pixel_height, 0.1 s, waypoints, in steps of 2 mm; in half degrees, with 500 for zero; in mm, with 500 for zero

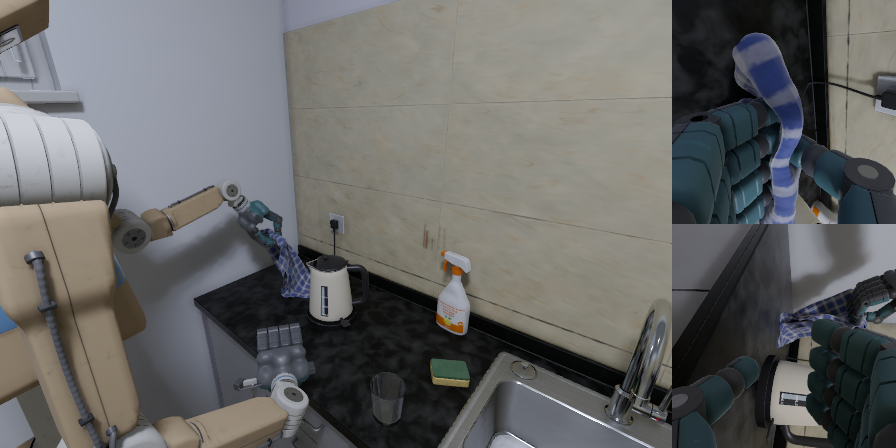R -177 630 748, -23 18 96, -4 -98 18, 50, tips 0 -39 180, 43 36 184, 14 36 184, -14 36 184, -43 36 184. L -254 470 1176, 48 80 36, 64 -60 48, 0, tips 0 14 177, 43 -8 183, 14 -8 183, -14 -8 183, -43 -8 183. Camera 1515, -1 34 94, 100 3 0

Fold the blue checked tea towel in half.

R279344443500500500499t500500501i500500501m500499500r500499500l500500501 L269244508500500500500t500483492i500510496m500509496r500509496l500510496
